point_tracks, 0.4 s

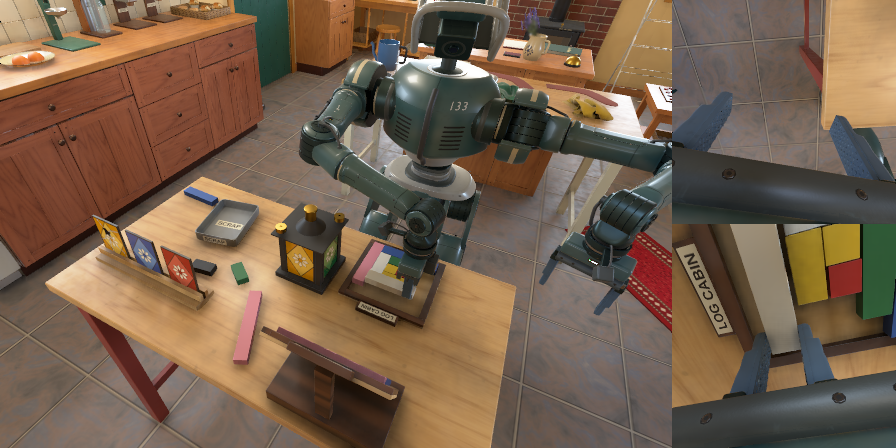R 170 147 851, -2 77 64, 45 -56 69, 28. L 478 139 745, -4 77 64, -72 -47 52, 96. Base. Camera 1510, 3 -76 -64
0: (417.0, 248.9, 0.775)
1: (405.1, 293.5, 0.835)
2: (411.6, 279.4, 0.868)
10: (600.1, 249.2, 0.668)
11: (541.6, 276.2, 0.775)
12: (601.7, 308.6, 0.715)
base: (0.000, 0.000, 0.000)

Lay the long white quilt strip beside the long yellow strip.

0: (416.5, 250.5, 0.781)
1: (406.2, 290.7, 0.850)
2: (409.0, 284.4, 0.865)
10: (600.0, 249.0, 0.668)
11: (541.5, 276.0, 0.775)
12: (601.6, 308.4, 0.715)
